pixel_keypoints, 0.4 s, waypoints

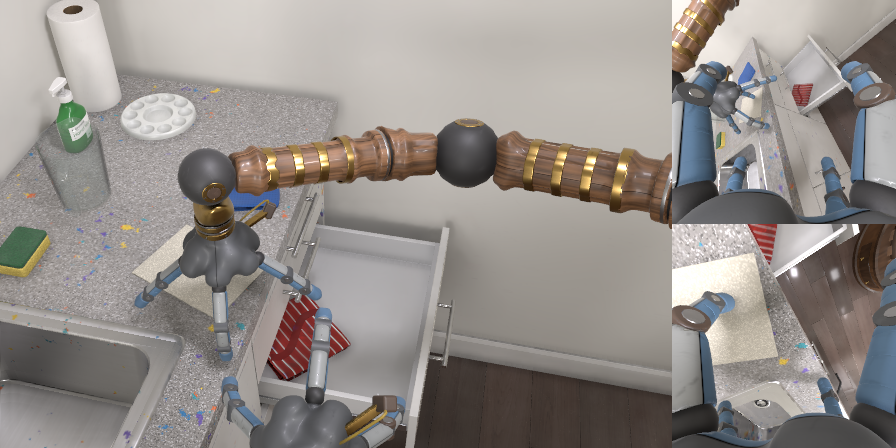R -181 136 1232, 1 72 69, 5 69 -72, 178, tips 0 -99 179, 146 0 157, 0 99 179, -146 0 157. L -29 226 945, 2 -24 97, 99 12 1, 195, tips 0 110 179, 110 0 179, 0 -110 179, -110 0 179. Camera 1418, -1 -72 -69

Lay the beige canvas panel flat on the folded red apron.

R380520523404538515371654528t500507500i499500501m500489500r501500501 L472830500558771500395742500
